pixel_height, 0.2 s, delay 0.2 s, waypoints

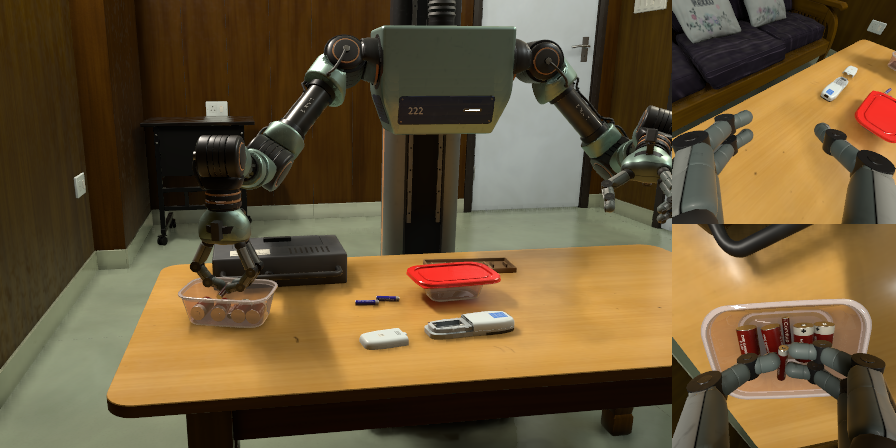R -190 368 991, 0 100 0, 99 0 -16, 6, tips 0 -13 130, 12 13 129, -12 8 131. L 537 236 1052, -47 56 -69, -83 0 56, 68, tips 0 43 146, 12 -42 147, -12 -43 147. Base. Camera 420, 0 24 97, 100 0 0

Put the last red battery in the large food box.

R227292046500501500494t500502499i500500500m500495497 L636207184500500500501t500500500i500500500m500500500 B500500500
